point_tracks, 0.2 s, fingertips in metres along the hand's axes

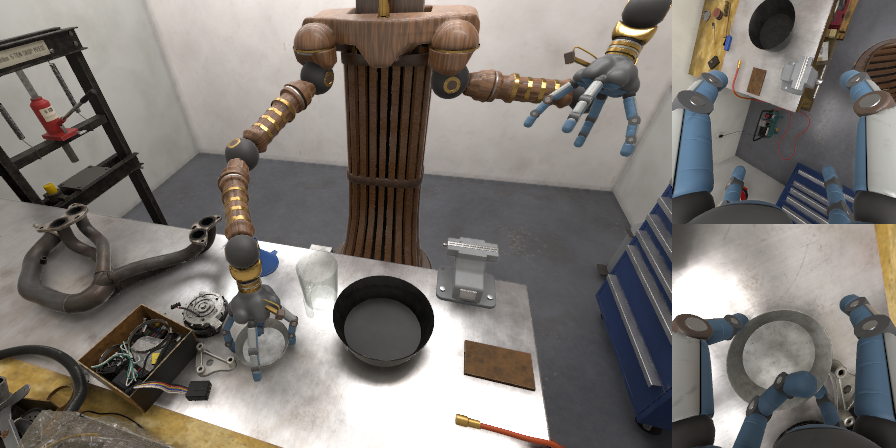R -200 324 935, 9 91 39, -99 11 -3, 135, tips 0 -78 179, 109 0 179, 0 76 180, 26 0 113. L 586 -220 839, -33 89 32, -68 -46 57, 195, tips 0 110 179, 110 0 179, 0 -110 179, -110 0 179. Camera 856, -7 -76 -64
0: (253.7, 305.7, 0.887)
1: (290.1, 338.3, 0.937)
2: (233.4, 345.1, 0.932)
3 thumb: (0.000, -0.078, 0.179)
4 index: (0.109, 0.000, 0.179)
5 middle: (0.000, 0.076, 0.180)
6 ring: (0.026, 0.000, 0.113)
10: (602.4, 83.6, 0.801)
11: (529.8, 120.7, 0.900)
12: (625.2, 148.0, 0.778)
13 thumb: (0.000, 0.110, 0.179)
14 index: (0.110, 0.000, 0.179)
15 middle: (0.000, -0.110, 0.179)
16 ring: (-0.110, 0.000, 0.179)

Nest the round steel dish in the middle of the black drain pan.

0: (253.0, 303.6, 0.881)
1: (286.8, 336.9, 0.931)
2: (235.3, 343.0, 0.927)
3 thumb: (0.000, -0.073, 0.179)
5 middle: (0.000, 0.069, 0.180)
6 ring: (0.026, 0.000, 0.114)
10: (602.4, 83.5, 0.801)
11: (529.8, 120.7, 0.901)
12: (625.2, 147.9, 0.778)
